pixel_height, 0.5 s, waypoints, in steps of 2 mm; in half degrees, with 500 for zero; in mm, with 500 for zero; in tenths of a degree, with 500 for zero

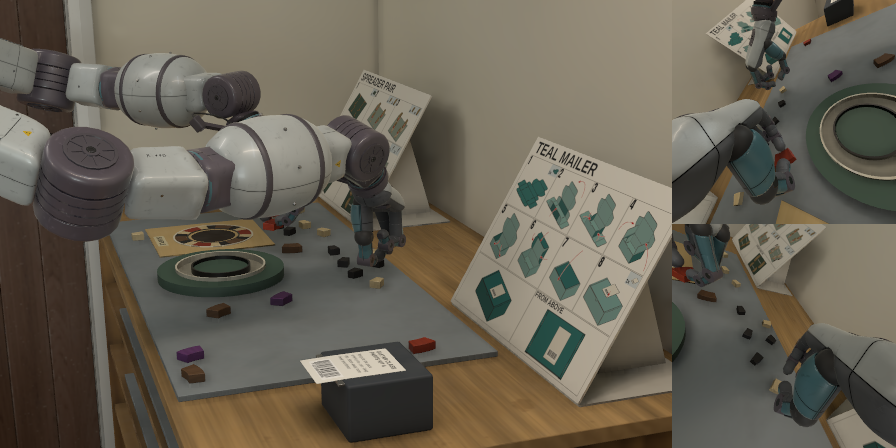R 57 566 1788, 0 100 1, 49 0 87, 5, tips 24 40 133, 27 76 135, 9 55 93. L -124 544 1979, -4 100 4, -83 -5 56, 6, tips 24 -38 133, 27 -74 136, 8 -55 82. Base. Camera 1506, -1 27 96, 100 2 0

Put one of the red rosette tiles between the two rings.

R384266467500494499499t500500500i500499500m500500500 L208239475504515506494t500497498i501504498m500501500
